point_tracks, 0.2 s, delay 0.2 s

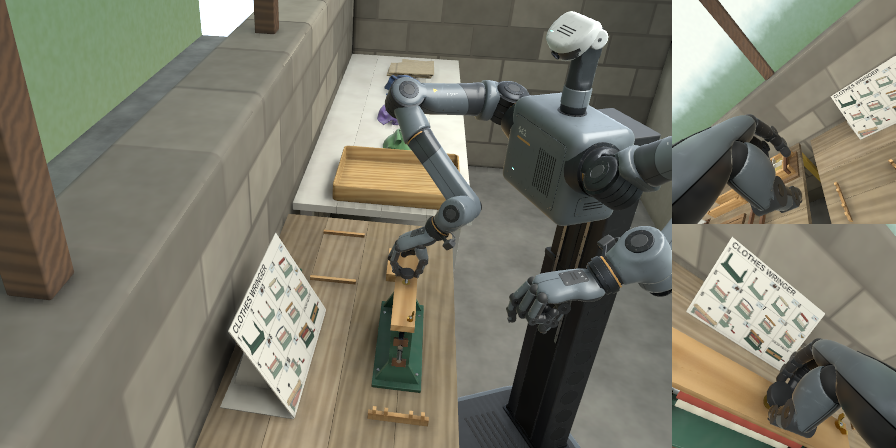R 189 124 1621, -2 84 54, -96 -16 22, 29, tips 17 24 123, 26 70 125, 6 69 124, -14 42 56. L 341 172 1083, -30 81 49, 95 23 21, 26, tips 16 -18 124, 26 -75 125, 6 -44 75, -13 -40 67. Base. Camera 1225, 2 -85 -53
0: (410.6, 232.1, 1.557)
1: (416.0, 271.9, 1.616)
2: (397.5, 268.5, 1.627)
3: (0.017, 0.024, 0.123)
4: (0.026, 0.070, 0.125)
5: (0.006, 0.069, 0.124)
6: (-0.014, 0.042, 0.056)
10: (562.0, 268.0, 1.023)
11: (540.2, 323.6, 1.087)
12: (517.3, 318.5, 1.078)
13: (0.016, -0.018, 0.124)
14: (0.026, -0.075, 0.125)
15: (0.006, -0.044, 0.075)
16: (-0.013, -0.040, 0.067)
base: (0.000, 0.000, 0.000)

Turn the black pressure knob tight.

0: (410.4, 231.9, 1.558)
1: (417.1, 271.5, 1.617)
2: (396.1, 268.2, 1.628)
3: (0.017, 0.020, 0.124)
4: (0.026, 0.073, 0.125)
5: (0.006, 0.072, 0.124)
6: (-0.013, 0.042, 0.056)
10: (561.9, 267.3, 1.024)
11: (540.2, 323.0, 1.088)
12: (517.3, 317.9, 1.078)
14: (0.026, -0.075, 0.124)
